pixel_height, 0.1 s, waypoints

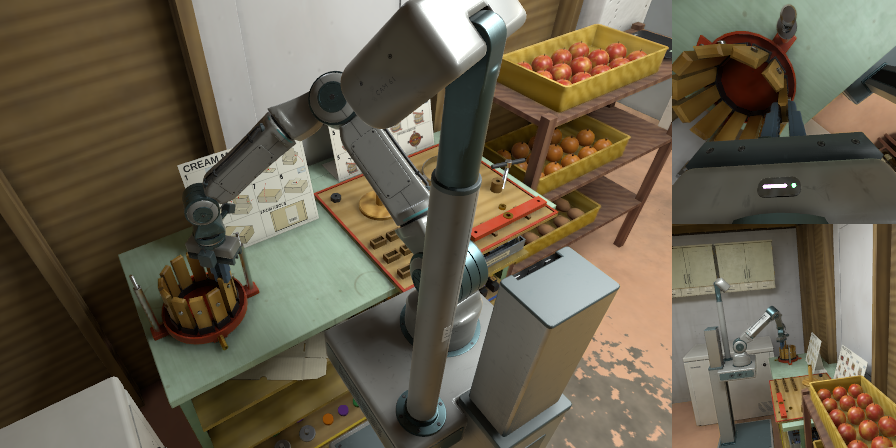R -310 846 761, 0 100 -1, 97 0 -25, 11. Base. Camera 1005, -3 67 74, 100 5 0

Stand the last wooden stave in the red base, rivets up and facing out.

R222279146500500500489 B500500500
